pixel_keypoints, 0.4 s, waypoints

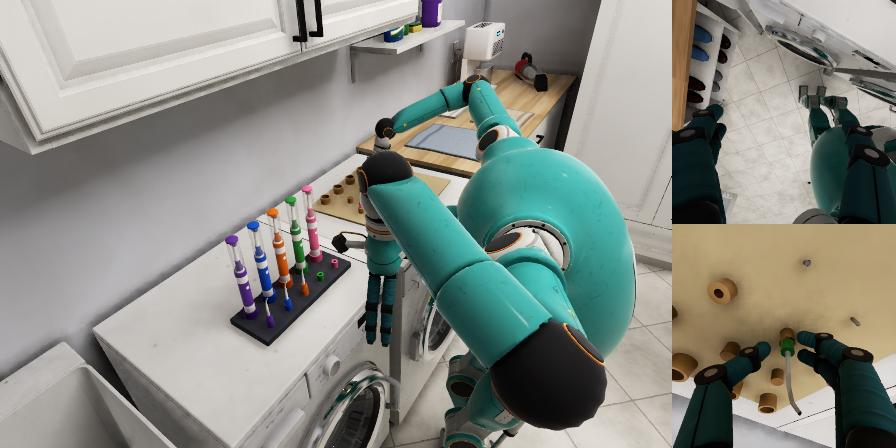R 134 -116 1466, -13 84 53, 20 54 -81, 29, tips 0 -23 146, 12 22 146, -12 23 146. L 84 131 686, 7 83 55, 26 -54 80, 126, tips 0 75 145, 12 -74 147, -12 -74 147. Base. Camera 772, -7 -83 -55

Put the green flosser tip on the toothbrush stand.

R542405500534447497537454503t500507500i500495500m500494500 B500500500
